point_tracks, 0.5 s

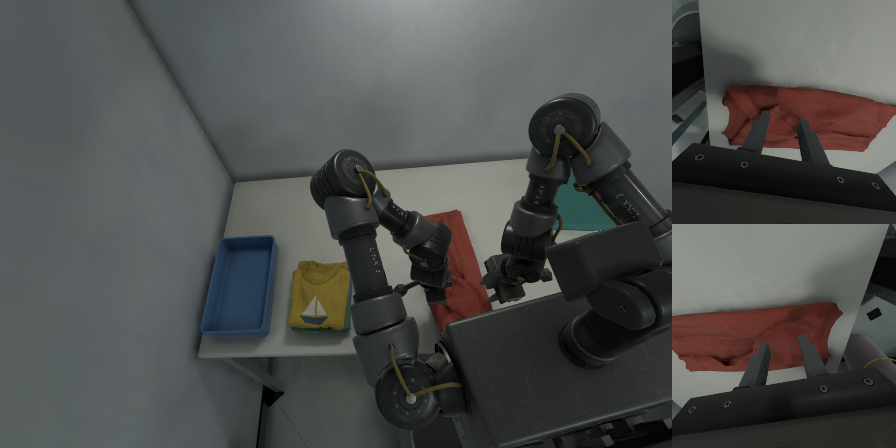R 410 179 989, -3 47 88, 18 87 -46, 39. L 272 184 1007, 30 40 87, -8 -89 44, 39. Base. Camera 1074, -14 -55 -83
0: (507.4, 274.0, 0.883)
1: (483.4, 279.0, 1.002)
2: (491.6, 300.1, 0.975)
10: (431.4, 278.1, 0.903)
11: (432.2, 279.6, 1.020)
12: (436.5, 300.5, 0.994)
base: (0.000, 0.000, 0.000)

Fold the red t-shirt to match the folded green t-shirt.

0: (507.5, 273.7, 0.884)
1: (483.6, 279.0, 1.003)
2: (491.2, 300.1, 0.976)
10: (436.5, 286.4, 0.895)
11: (435.6, 287.6, 1.012)
12: (441.6, 308.5, 0.985)
